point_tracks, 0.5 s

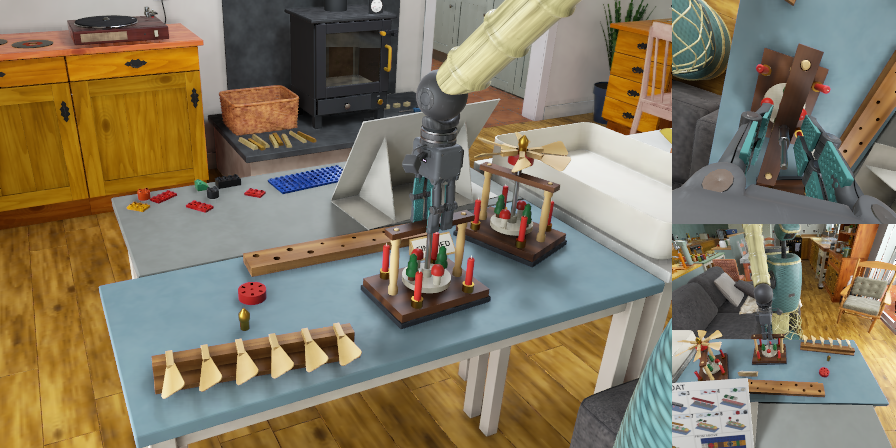R 178 -14 1211, -1 89 45, -46 -41 79, 40. Base. Camera 705, 1 -89 -45
0: (435.8, 154.9, 1.157)
1: (440.2, 221.9, 1.188)
2: (421.6, 209.1, 1.235)
base: (0.000, 0.000, 0.000)

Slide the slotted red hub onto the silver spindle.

0: (435.1, 109.0, 1.118)
1: (439.6, 179.6, 1.149)
2: (420.4, 168.0, 1.196)
